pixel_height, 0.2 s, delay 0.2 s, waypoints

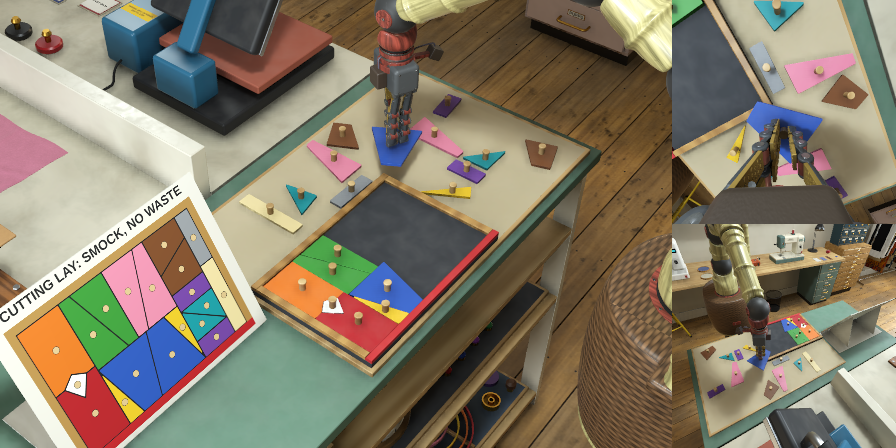R 107 1248 1554, 1 100 0, -43 0 90, 12. Base. Camera 1354, 0 69 72, 100 1 0

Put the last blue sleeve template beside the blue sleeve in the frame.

R400157106499567500488 B500501500
